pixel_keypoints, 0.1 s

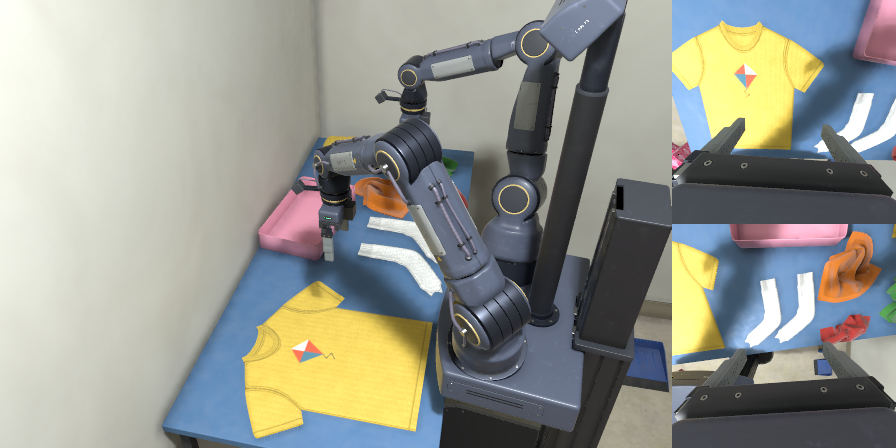R 203 -199 1612, 3 80 60, 30 -58 76, 110. L 2 39 1427, 3 80 60, 30 -58 76, 110. Base. Camera 1159, -3 -80 -60

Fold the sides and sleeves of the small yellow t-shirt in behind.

R564346498561422499565390496 L490477496497516494489562498 B500500500
